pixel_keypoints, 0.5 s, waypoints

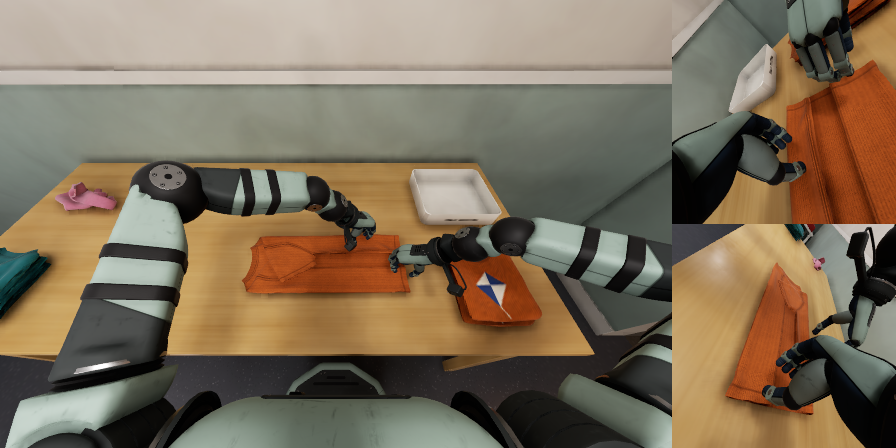R 184 128 607, 3 62 79, -91 -30 27, 30, tips 13 18 104, 17 60 105, 3 61 105, -11 61 102. L 75 43 661, -3 63 77, -86 38 -34, 30, tips 13 -18 105, 17 -60 105, 3 -61 105, -10 -61 102. Base. Head 0 52. Camera 634, 0 -61 -79

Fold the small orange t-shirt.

R577546527575578535554577515t500500500i500500500m500500500r500500500 L563479571548518574561515553t500500500i501500500m500500500r500500500 B500500500
